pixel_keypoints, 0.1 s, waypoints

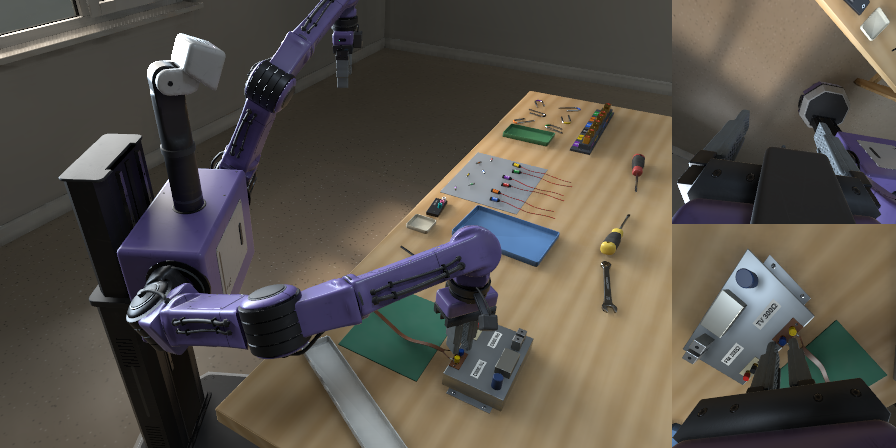R 224 215 995, 1 83 56, -94 20 -28, 16. L 22 -392 1449, 2 83 56, -10 56 -82, 94. Base. Camera 796, -2 -83 -56

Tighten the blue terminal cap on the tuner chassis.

R629603502630673502613681502 L507209501 B501500500
